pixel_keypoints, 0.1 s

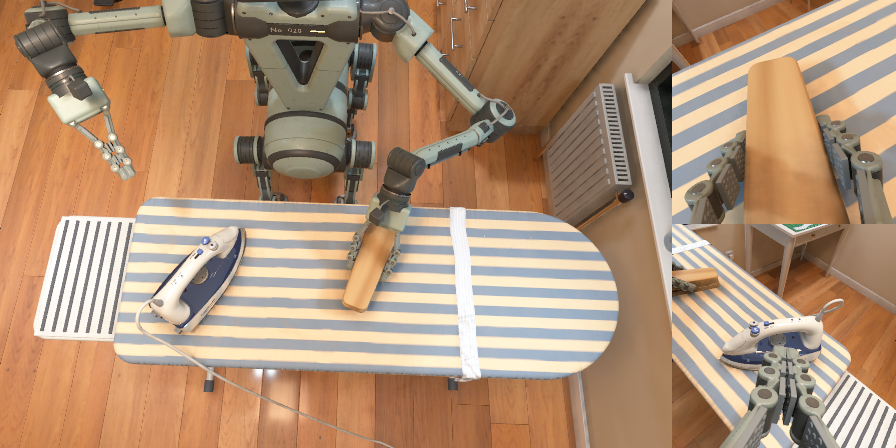R -385 -99 904, 44 84 31, -84 51 -19, 0. L 71 95 1087, -29 89 37, -93 -34 10, 64. Camera 1945, 1 -34 -94

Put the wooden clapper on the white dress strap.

R251328500296413500284423499 L549489497515554497547571498
